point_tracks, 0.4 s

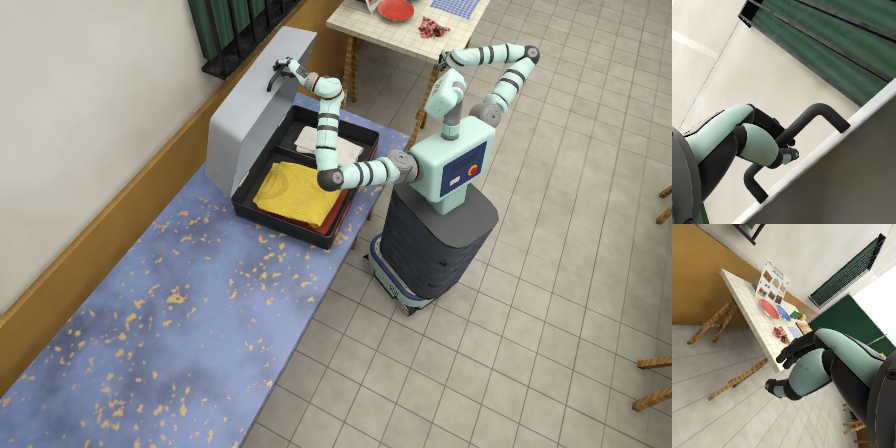R 480 -721 1918, -3 27 96, 1 -96 27, 26, tips 13 20 104, 18 58 105, 4 59 105. L -196 -524 1434, -84 -8 53, 38 60 70, 4, tips 13 -30 104, 18 -45 104, 4 -49 105. Base. Camera 1536, 4 -51 -86
0: (448.1, 47.2, 1.803)
1: (440.7, 69.3, 1.912)
2: (440.0, 60.5, 1.924)
3: (0.013, 0.020, 0.104)
4: (0.018, 0.058, 0.105)
5: (0.004, 0.059, 0.105)
10: (306.0, 65.2, 1.371)
11: (279.2, 72.2, 1.443)
12: (275.8, 66.1, 1.426)
13: (0.013, -0.030, 0.104)
14: (0.018, -0.045, 0.104)
15: (0.004, -0.049, 0.105)
base: (0.000, 0.000, 0.000)

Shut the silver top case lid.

0: (448.1, 47.1, 1.802)
1: (440.7, 69.3, 1.912)
2: (440.1, 60.6, 1.924)
10: (317.2, 72.2, 1.375)
11: (289.8, 78.7, 1.446)
12: (286.6, 72.6, 1.429)
13: (0.012, -0.030, 0.104)
14: (0.017, -0.046, 0.104)
15: (0.004, -0.048, 0.105)
